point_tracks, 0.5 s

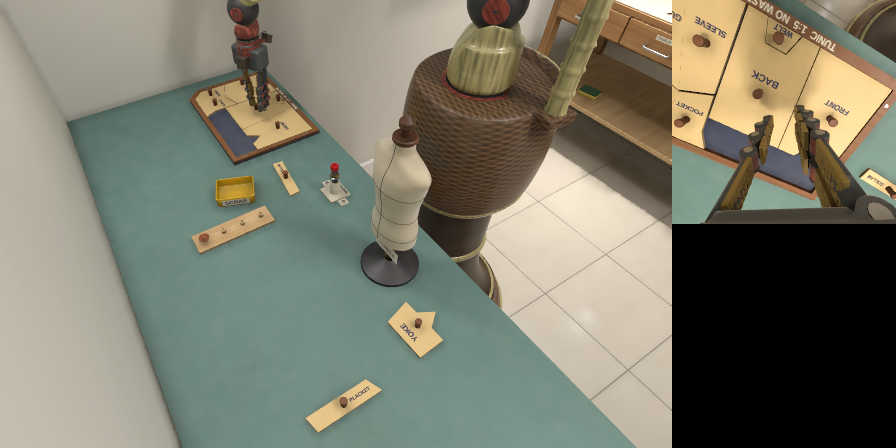R -239 -375 1369, 0 66 75, 88 36 -32, 29. Base. Camera 852, -1 -66 -75
0: (250.9, 63.6, 1.278)
1: (250.0, 97.8, 1.376)
2: (263.2, 102.2, 1.361)
base: (0.000, 0.000, 0.000)

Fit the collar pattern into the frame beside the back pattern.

0: (264.5, 92.7, 1.178)
1: (266.8, 125.3, 1.283)
2: (273.2, 135.0, 1.253)
